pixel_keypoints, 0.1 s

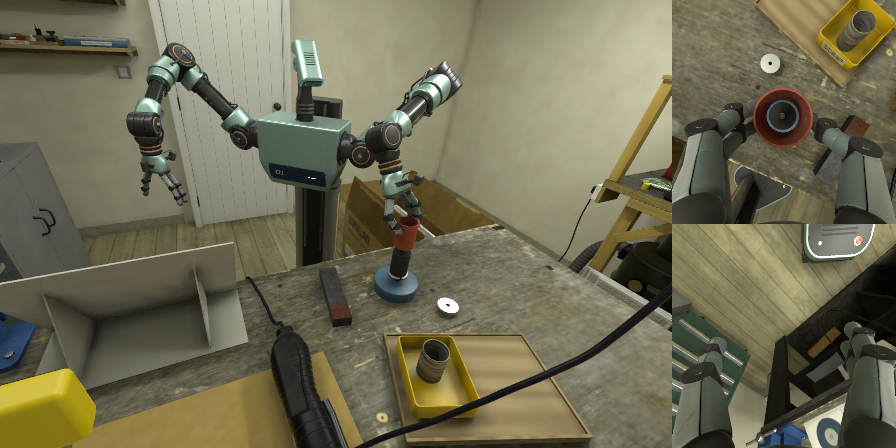R -579 -94 1030, -6 85 52, 95 20 -23, 126, tips 0 -75 146, 12 74 147, -12 74 147. L 184 6 812, 28 94 20, -72 34 -60, 48, tips 0 33 145, 12 -32 147, -12 -32 146. Base. Camera 636, 6 -85 -52

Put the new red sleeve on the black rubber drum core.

R319406500 L557440504561510510573499499t500481495i500516497m500514497
